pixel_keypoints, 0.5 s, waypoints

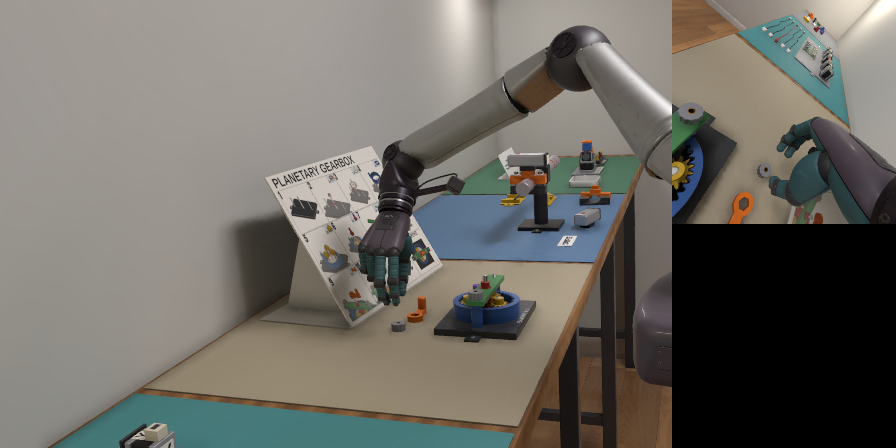R 102 116 1417, 8 98 20, -42 21 -88, 34, tips 15 22 124, 23 72 125, 6 71 125, -10 41 66, -21 39 60. Camera 467, -8 -98 -20

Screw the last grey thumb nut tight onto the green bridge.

R555542507566637507554652507t500500500i501500500m500500500r500500500l500500499
